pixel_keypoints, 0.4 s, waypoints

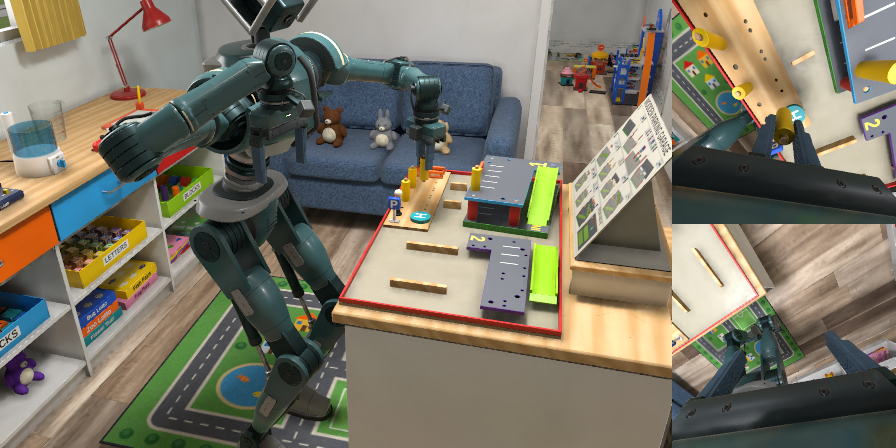R -105 -112 1211, 3 89 45, -58 38 -72, 110. L 241 -164 1694, 3 89 45, 53 37 -76, 24. Base. Camera 800, -3 -89 -46

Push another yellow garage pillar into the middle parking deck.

R441323500 L645311440644381447638378437 B500500500
